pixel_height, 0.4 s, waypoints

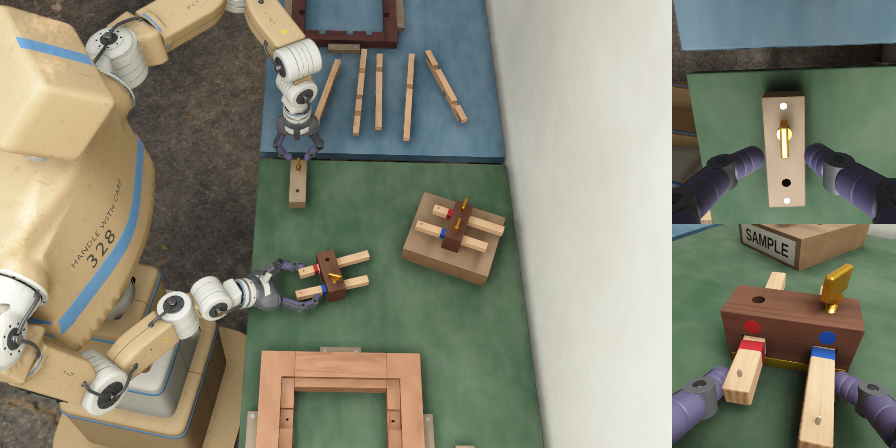R -16 1470 742, 80 46 39, 43 0 -90, 63, tips 0 -42 146, 0 38 147. L -44 1409 1039, 0 100 0, 100 0 0, 26, tips 0 22 146, 0 -21 147. Base. Camera 1495, 3 85 52, 100 -3 0

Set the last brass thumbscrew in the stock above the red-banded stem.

R307282026500498499486t500514498i500478495 L298156080500500500488t500494500i500506500 B501500500
